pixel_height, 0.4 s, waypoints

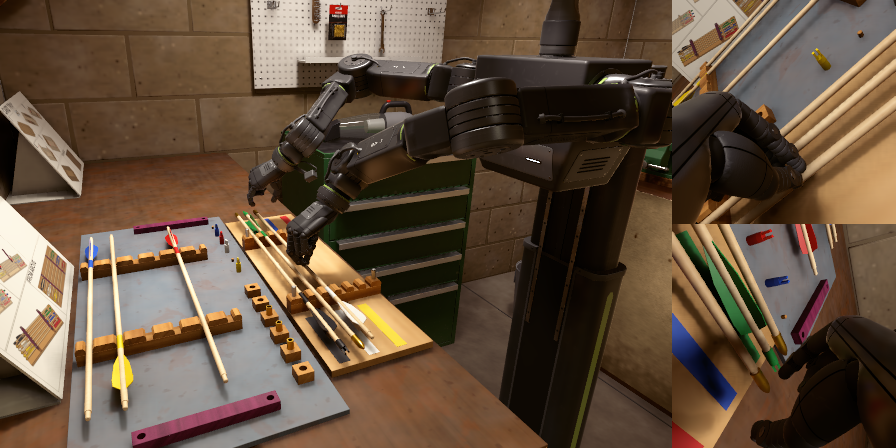R -175 378 1124, -13 86 49, -92 8 -38, 25, tips 12 13 104, 13 65 105, 6 37 62, -8 34 55, -18 33 49. L -57 396 832, -1 100 -1, 90 1 43, 0, tips 11 -36 105, 19 -42 105, 5 -43 103, -8 -34 52, -18 -33 48. Base. Camera 445, 0 36 93, 100 -1 0

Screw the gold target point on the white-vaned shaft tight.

R268197073489507466501t500500500i500500500m500500500r500500499l501500501 L304266033501500499501t502490497i499503499m500504500r500500500l501500500 B500500500
